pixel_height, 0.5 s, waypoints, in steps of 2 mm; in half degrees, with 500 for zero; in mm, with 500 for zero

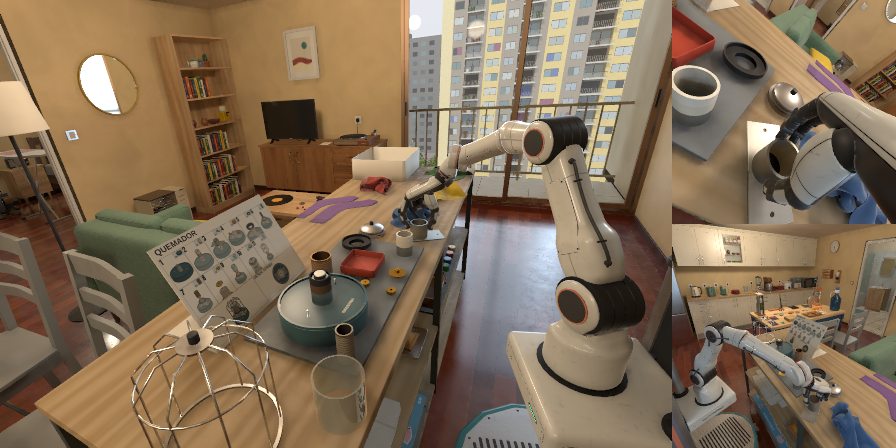R 277 550 1191, 0 100 0, -89 0 45, 63, tips 21 23 177, 34 107 178, 9 108 178, -14 61 79, -31 59 72. Camera 1426, -3 40 92, 100 8 0

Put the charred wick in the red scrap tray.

R418213461500499500514t500494500i499509500m500507500r500497510l501496509
